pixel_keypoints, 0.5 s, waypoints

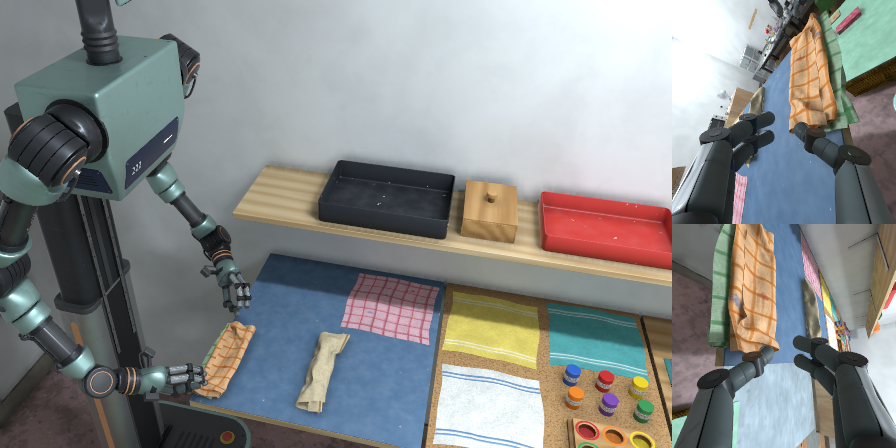R -331 379 1434, 80 16 57, 54 -62 -58, 21, tips 0 -20 146, 12 18 147, -12 18 147. L -268 230 1656, 38 78 -50, -53 62 57, 21, tips 0 20 146, 12 -18 147, -12 -18 146. Base. Camera 1975, 2 -82 -56

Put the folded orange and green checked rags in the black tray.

R305731502350739506359723498t500490500i500511500m500510500 L385567502392628506401611499t500511500i500489500m500489500 B499499500
